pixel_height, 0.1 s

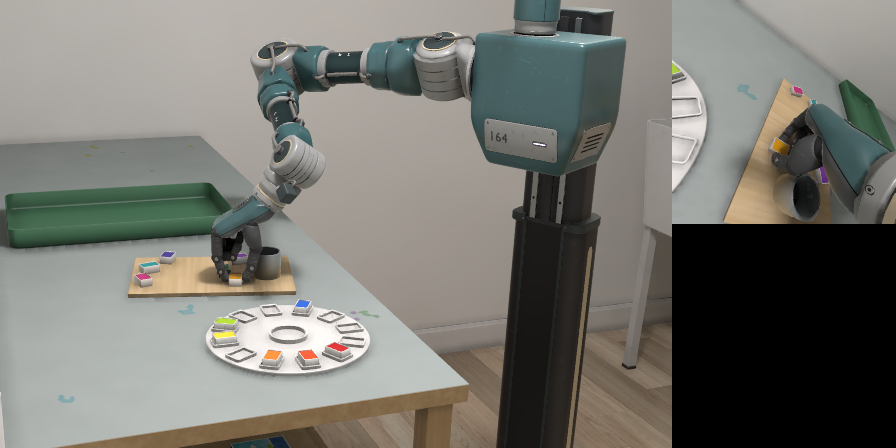R -155 575 1534, 0 100 0, -100 0 -5, 10, tips 15 28 125, 15 63 126, 6 43 74, -10 41 66, -22 39 60. Base. Camera 601, 1 30 95, 100 -3 0

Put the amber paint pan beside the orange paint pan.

R234273026500500500490t500504499i501495498m500500497r500500497l501501498 B500500500
